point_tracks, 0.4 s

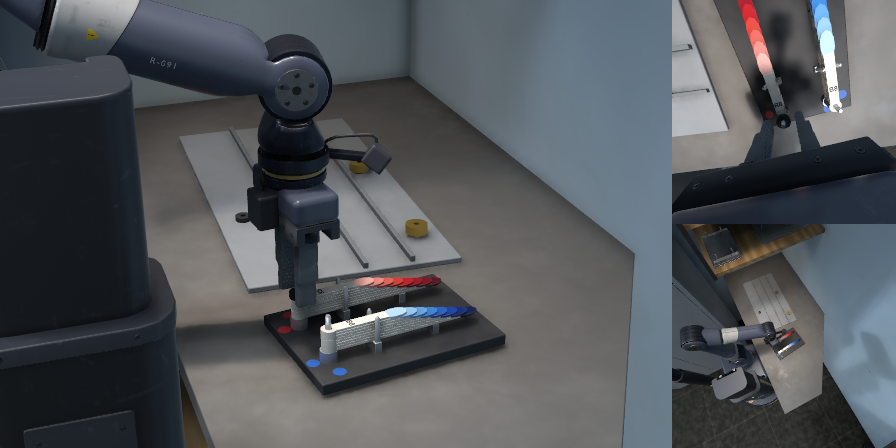R -40 63 1154, 1 90 43, 43 39 -81, 33. Base. Camera 1402, -1 -90 -43
0: (293.1, 177.3, 1.102)
1: (285.8, 273.4, 1.176)
2: (306.6, 295.6, 1.133)
base: (0.000, 0.000, 0.000)

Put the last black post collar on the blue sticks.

0: (288.9, 145.2, 1.104)
1: (281.8, 243.2, 1.178)
2: (302.4, 264.2, 1.135)
